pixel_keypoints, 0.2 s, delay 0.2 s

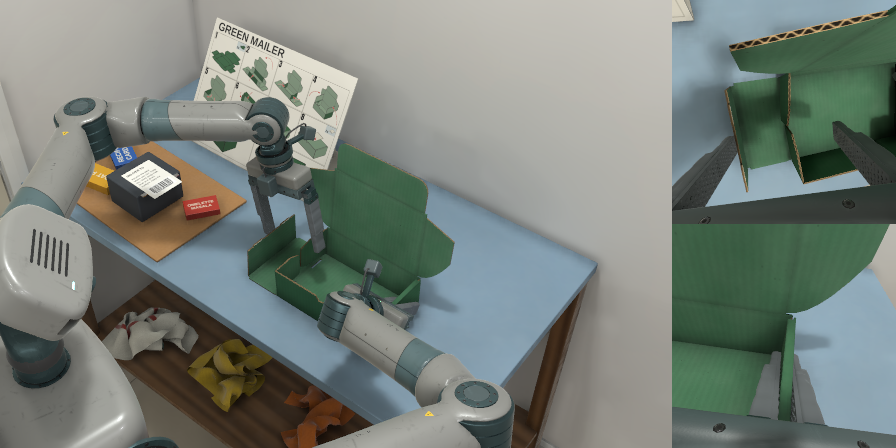R 141 159 1625, 51 2 86, 78 42 -47, 9. L -85 23 1666, 15 81 57, 77 26 -58, 124. Base. Camera 1237, 0 -74 -67

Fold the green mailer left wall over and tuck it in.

R543641509568623506577632508 L424420517463501518425486511
